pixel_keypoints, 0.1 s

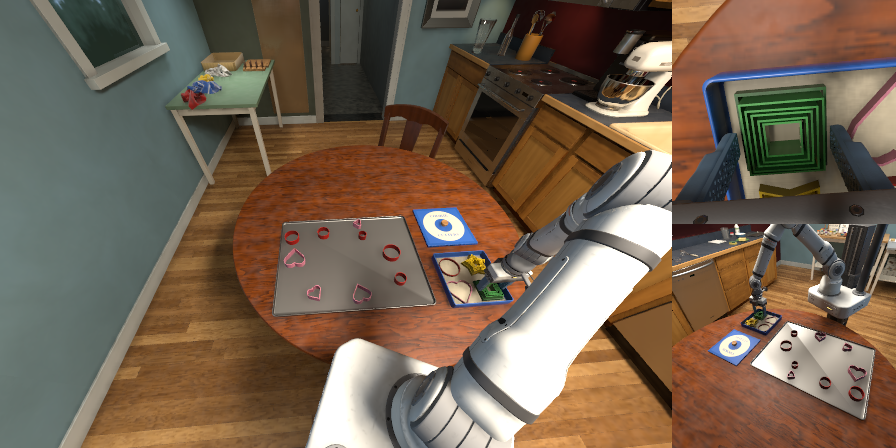R 543 216 781, 0 66 75, -100 6 -5, 71. Base. Camera 1517, 0 -66 -75

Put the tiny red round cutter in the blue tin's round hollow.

R677557476 B500500500
